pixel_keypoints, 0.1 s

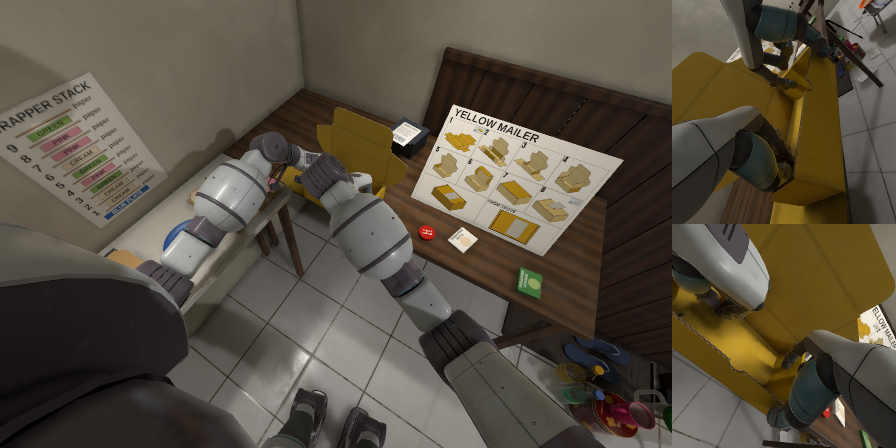R 78 -46 823, 24 66 71, 58 -68 44, 44, tips 23 16 154, 32 110 155, 8 50 80. L -32 -161 934, 17 15 97, -98 6 16, 0, tips 21 -49 151, 34 -64 153, 6 -70 153. Base. Camera 1521, 0 -55 -84

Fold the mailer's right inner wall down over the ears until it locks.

R521433499522488500533470495t497502500i498499500m500499501 L482417518487436516493435516t504471487i495520491m500509496 B500500500
